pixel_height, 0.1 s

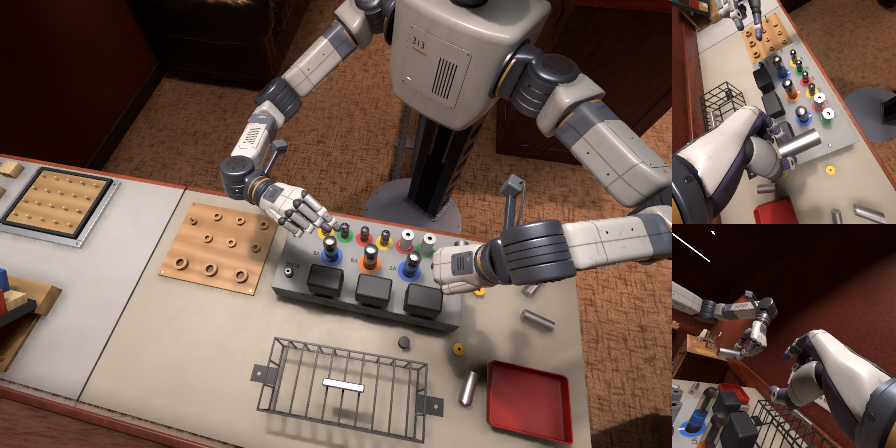R -36 583 310, 76 49 -43, 31 -85 -42, 29, tips 15 17 124, 15 77 125, 6 44 74, -10 41 66, -21 39 60. L 204 613 232, 37 92 16, 93 -35 -15, 12, tips 16 -27 124, 16 -64 125, 7 -46 63, -10 -42 56, -22 -42 51. Base. Camera 854, -4 88 47, 100 4 0

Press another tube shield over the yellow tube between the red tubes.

R329225271500500500499t500500500i500500500m500500500r500500499l500500499 L445263242507465504488t501488497i502510497m500500500r500500500l501500500 B500500500
